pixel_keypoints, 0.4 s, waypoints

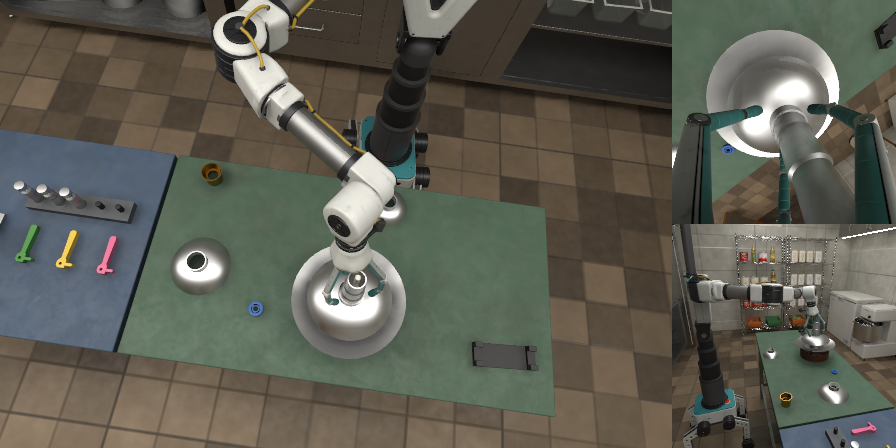R 32 145 927, 2 57 82, 25 80 -55, 78, tips 0 -44 199, 41 24 200, -39 22 200. Base. Camera 1105, 5 -35 -93

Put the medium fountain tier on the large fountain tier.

R504513481499532481509582485t500504501i494496500m505497500 B500500500
